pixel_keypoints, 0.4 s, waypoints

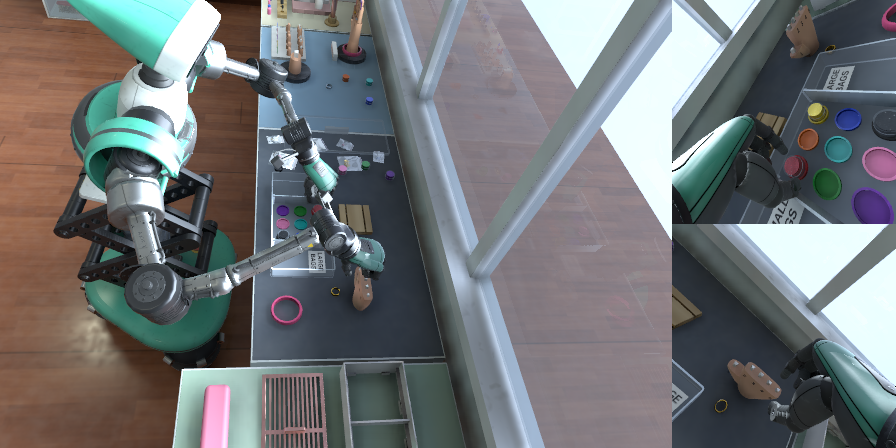R 53 105 1085, -14 61 78, 96 -12 27, 20, tips 15 22 124, 15 71 125, 6 43 74, -10 40 66, -22 39 60. L -52 -58 1350, -14 61 78, -82 -51 27, 21, tips 15 -22 124, 16 -72 126, 7 -44 64, -10 -42 57, -22 -41 52. Base. Camera 1827, 14 -61 -78

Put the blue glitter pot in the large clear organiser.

R533522500513569499531565501t500500500i500499500m500501499r500500499l500500500 L495383513486425511496433514t500500500i500499500m499501509r500501506l501502505 B500500500
